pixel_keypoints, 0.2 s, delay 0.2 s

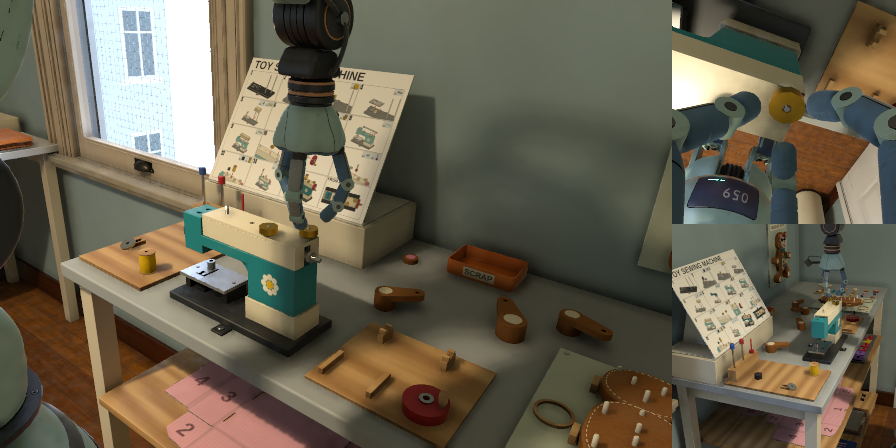R -39 -16 715, -5 93 37, 69 30 -66, 35, tips 0 -25 146, 22 12 146, -22 13 147. Base. Camera 435, 5 -93 -37

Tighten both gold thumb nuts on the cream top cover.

R437340498428462505447481491t500500500i500501500m501500499 B500500500
